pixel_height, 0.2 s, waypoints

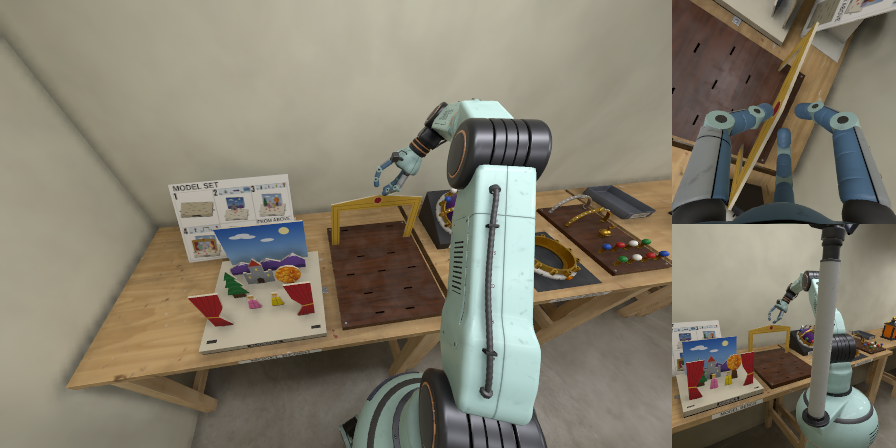R 160 443 623, -54 84 -6, -14 -2 99, 29, tips 0 -23 146, 19 12 147, -19 11 146. Base. Camera 700, 0 70 71, 100 0 0

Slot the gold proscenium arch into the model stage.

R382187257500500500501t500500500i500500500m500500500 B500500500
